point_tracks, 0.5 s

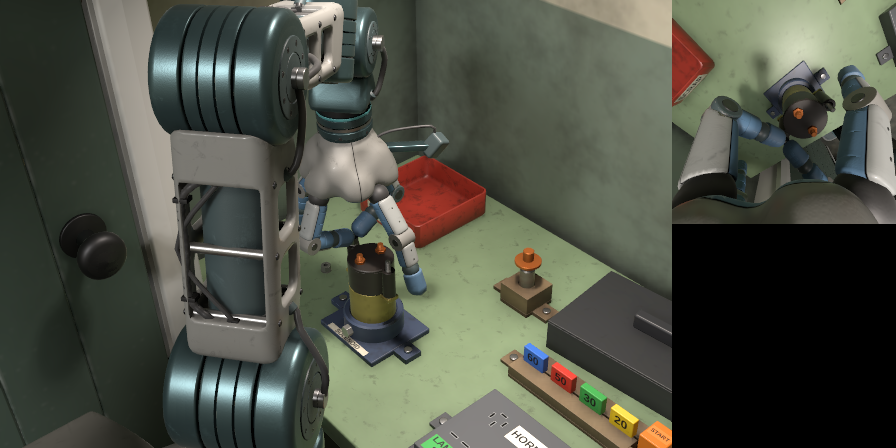R 21 28 1085, 7 81 58, -72 45 -53, 4, tips 0 -11 128, 97 0 156, 0 12 127, -98 0 155. Camera 767, -7 -81 -59
0: (346.5, 159.4, 1.015)
1: (360.4, 242.1, 1.092)
2: (346.0, 251.5, 1.079)
3: (0.000, -0.011, 0.128)
4: (0.097, 0.000, 0.156)
5: (0.000, 0.012, 0.127)
6: (-0.098, 0.000, 0.155)

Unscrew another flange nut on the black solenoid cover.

0: (346.5, 160.4, 1.017)
1: (366.8, 242.8, 1.093)
2: (339.2, 252.3, 1.082)
3: (0.000, -0.019, 0.128)
4: (0.103, 0.000, 0.153)
5: (0.000, 0.020, 0.127)
6: (-0.104, 0.000, 0.152)
